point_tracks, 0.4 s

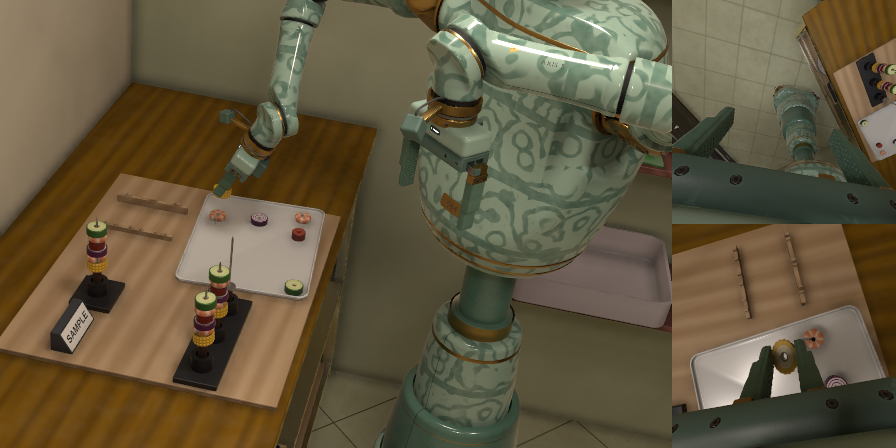R -238 -79 2160, -59 62 52, 20 -52 83, 25. L 132 -35 1372, -12 83 54, -58 -50 64, 110. Base. Camera 1254, 12 -83 -54
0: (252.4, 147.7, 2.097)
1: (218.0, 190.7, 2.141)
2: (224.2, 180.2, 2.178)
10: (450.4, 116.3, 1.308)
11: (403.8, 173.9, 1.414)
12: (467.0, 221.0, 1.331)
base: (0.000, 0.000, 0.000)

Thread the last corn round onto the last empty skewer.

0: (258.4, 150.4, 2.000)
1: (223.1, 196.7, 2.040)
2: (226.1, 187.1, 2.072)
10: (450.6, 116.2, 1.308)
11: (403.9, 173.8, 1.414)
12: (467.0, 221.0, 1.331)
